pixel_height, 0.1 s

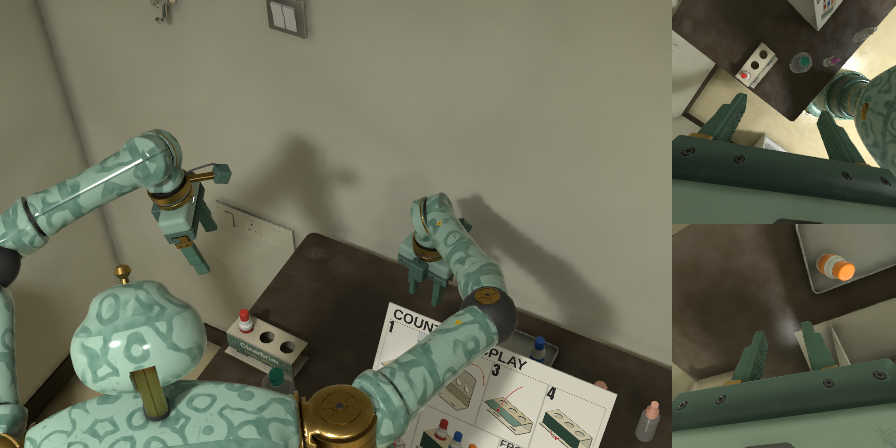R 111 1497 1207, -5 100 -5, 78 1 -62, 42. L -269 1207 1087, 26 97 -1, -4 0 -100, 84. Base. Camera 1650, -3 73 68, 100 4 0

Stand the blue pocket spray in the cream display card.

R451298155501500498500 L204245442 B500500500
